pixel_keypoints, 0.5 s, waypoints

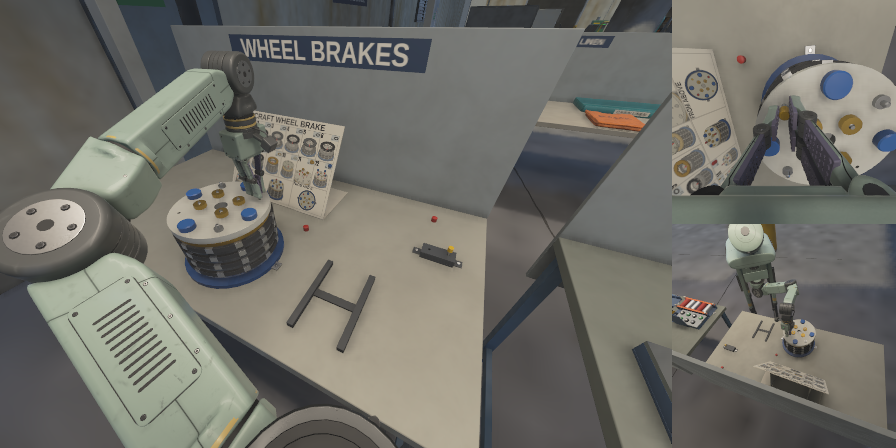R -199 -91 602, 0 77 64, -51 55 -66, 12. Base. Head -8 40. Camera 510, 0 -77 -64

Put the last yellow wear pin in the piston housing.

R409373498426438504414450492 B500500500
